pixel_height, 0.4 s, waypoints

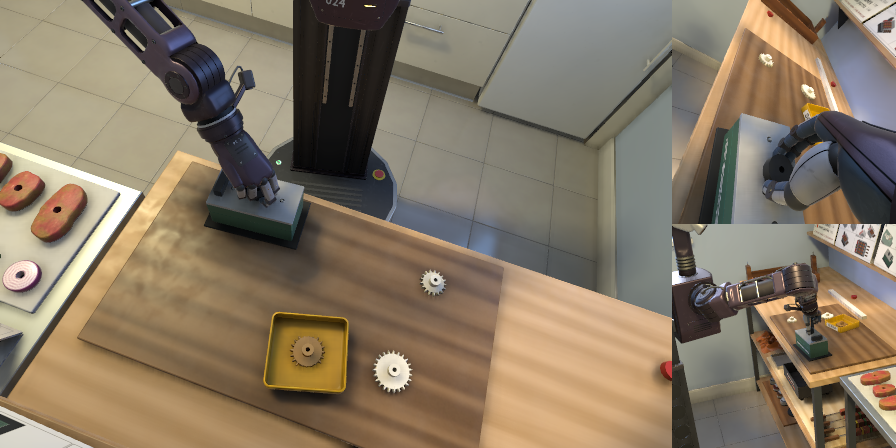R -75 567 365, 0 100 0, 70 0 -71, 24, tips 13 21 104, 20 57 105, 6 58 105, -8 34 52, -17 34 47. Base. Camera 665, 8 88 47, 100 -9 0

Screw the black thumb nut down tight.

R257189098500566501485t501516496i499491498m499492497r500500497l500500497 B500500500
